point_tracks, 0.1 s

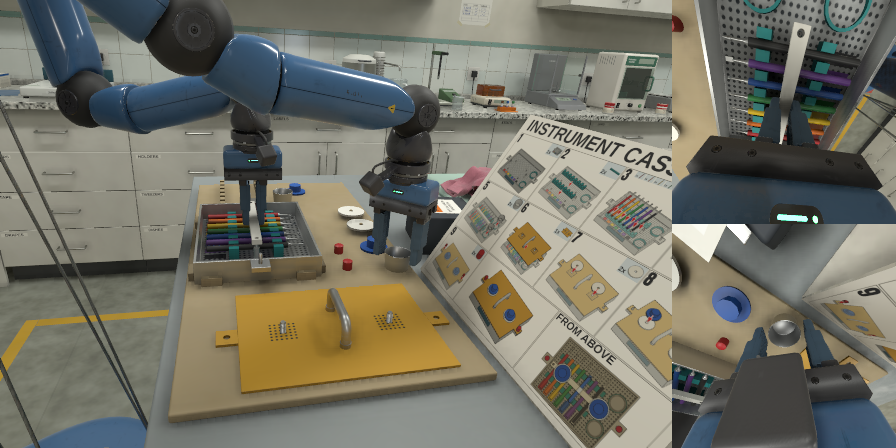R 101 44 736, -5 92 38, 85 24 -47, 54. L -147 -14 800, -6 92 38, -97 4 -23, 15. Base. Camera 355, 6 -92 -38
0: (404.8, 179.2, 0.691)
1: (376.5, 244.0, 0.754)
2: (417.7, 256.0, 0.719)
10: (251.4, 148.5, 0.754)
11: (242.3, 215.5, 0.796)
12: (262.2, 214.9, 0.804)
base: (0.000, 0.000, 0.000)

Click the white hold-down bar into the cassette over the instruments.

0: (404.6, 180.6, 0.692)
1: (376.4, 245.2, 0.754)
2: (417.6, 257.3, 0.720)
10: (250.9, 153.3, 0.757)
11: (246.2, 219.7, 0.800)
12: (257.6, 219.3, 0.805)
